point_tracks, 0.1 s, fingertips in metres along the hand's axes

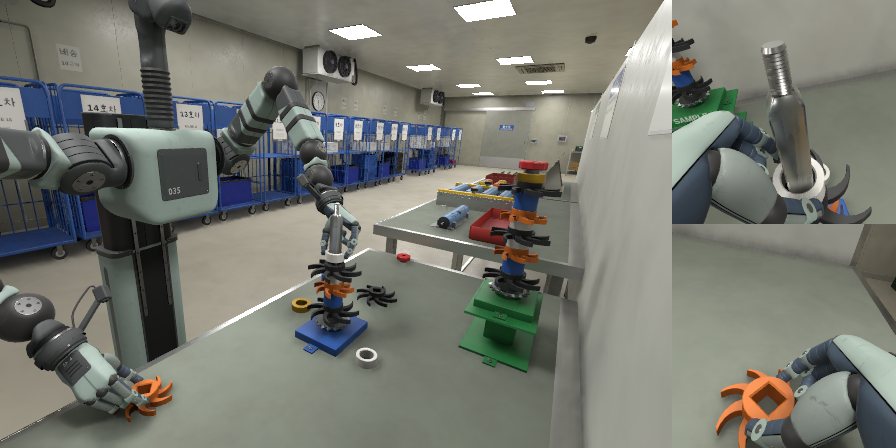R -318 269 528, 44 65 61, 64 25 -73, 25, tips 13 12 105, 13 64 105, 5 37 60, -8 34 54. L 4 60 687, -24 91 -34, -94 -14 30, 25, tips 12 -10 104, 12 -58 105, 5 -38 52, -8 -36 47. Base. Camera 437, 4 -96 -27
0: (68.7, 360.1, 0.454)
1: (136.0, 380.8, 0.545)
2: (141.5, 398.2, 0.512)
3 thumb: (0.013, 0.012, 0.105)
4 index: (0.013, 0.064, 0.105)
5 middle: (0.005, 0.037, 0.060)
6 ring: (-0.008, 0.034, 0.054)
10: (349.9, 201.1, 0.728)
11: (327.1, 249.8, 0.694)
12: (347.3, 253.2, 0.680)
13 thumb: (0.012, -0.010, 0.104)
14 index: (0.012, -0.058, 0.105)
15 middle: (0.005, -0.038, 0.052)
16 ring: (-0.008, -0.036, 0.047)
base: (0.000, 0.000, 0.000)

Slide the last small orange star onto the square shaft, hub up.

0: (68.7, 359.8, 0.455)
1: (136.8, 383.3, 0.539)
2: (140.6, 395.0, 0.517)
3 thumb: (0.014, 0.029, 0.102)
4 index: (0.015, 0.048, 0.102)
5 middle: (0.005, 0.037, 0.057)
6 ring: (-0.008, 0.034, 0.052)
10: (349.8, 204.0, 0.731)
11: (330.6, 253.2, 0.694)
12: (343.7, 255.5, 0.685)
13 thumb: (0.013, -0.028, 0.102)
14 index: (0.015, -0.041, 0.100)
